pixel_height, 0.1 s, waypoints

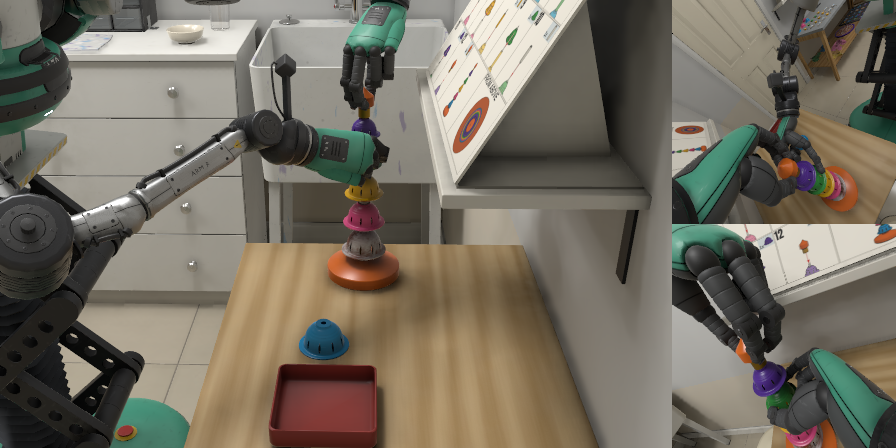R 39 442 1103, 25 54 80, 95 -1 -30, 23, tips 16 20 125, 17 70 125, 6 45 63, -10 43 56, -22 42 51. L 39 347 1108, 1 100 0, 45 -1 89, 22, tips 15 -28 124, 24 -65 125, 7 -65 125, -10 -40 63, -21 -40 57. Base. Camera 653, -1 45 89, 100 1 0

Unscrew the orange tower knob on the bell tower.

R363160205498500501485t498521495i501480494m500500500r500500500l500500500 L364096306499468500485t503473490i498512496m499512495r500500496l501499498 B500500500
